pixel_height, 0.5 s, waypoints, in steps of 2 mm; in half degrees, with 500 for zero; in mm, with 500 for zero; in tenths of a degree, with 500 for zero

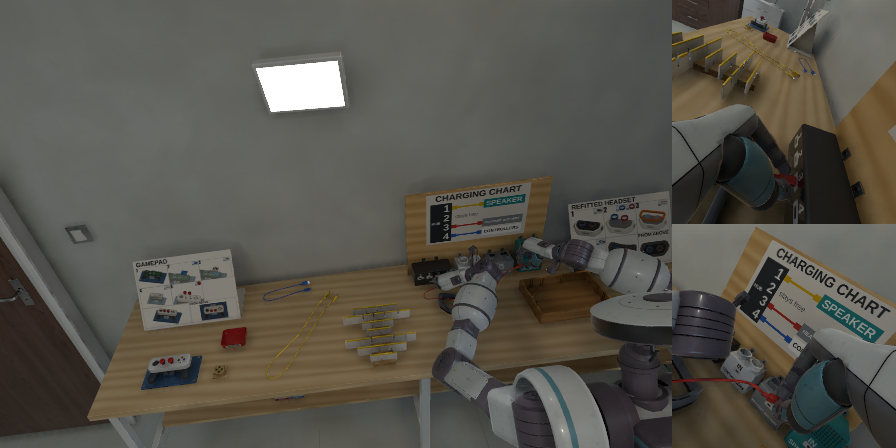R 589 1203 1340, -18 92 34, -42 -38 82, 0, tips 23 47 153, 25 69 155, 9 56 79. L 289 1333 1432, -17 63 76, 92 -17 35, 0, tips 15 -45 153, 25 -71 155, 9 -55 81. Base. Camera 2186, -7 57 82, 99 12 0

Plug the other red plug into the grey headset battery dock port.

R528259491507505506500t503514495i502488496m500500500 L441275444500500500509t507508501i498491500m500500512 B500500500
